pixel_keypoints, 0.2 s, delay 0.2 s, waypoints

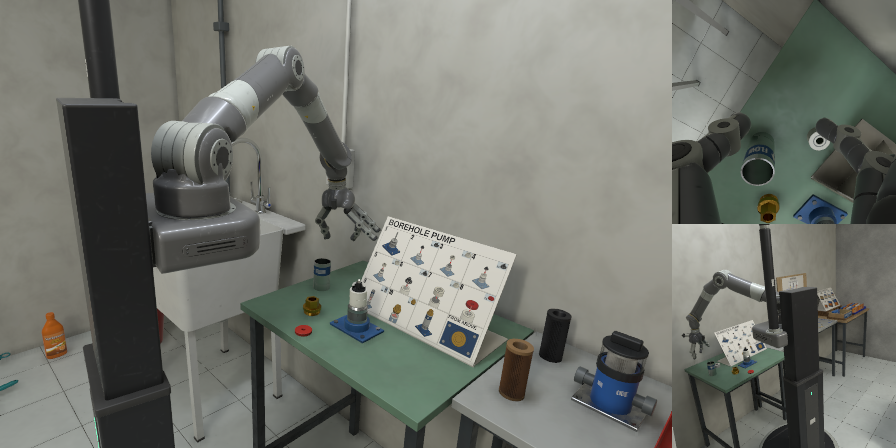R 15 36 1543, 6 91 42, 97 5 -24, 70, tips 0 -48 176, 30 125 157, 0 45 178, -30 123 158. Base. Camera 659, 4 -95 -30

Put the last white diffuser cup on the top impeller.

R508476495499530465519523505t500500500i500500500m500500500r500501499 B500500500
